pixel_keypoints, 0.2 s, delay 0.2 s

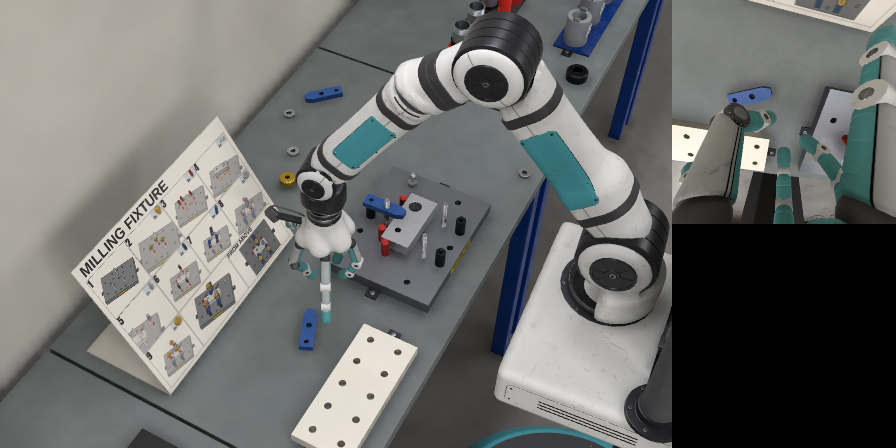R -16 81 1751, 3 65 76, 95 -25 18, 41, tips 0 -29 146, 113 -37 129, 17 23 146, -17 23 146, -113 -37 129. Base. Camera 1497, -2 -65 -76

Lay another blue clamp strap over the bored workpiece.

R470566501454628504491626497t500500500i500500500m499499500r500500500l500500500 B500500500
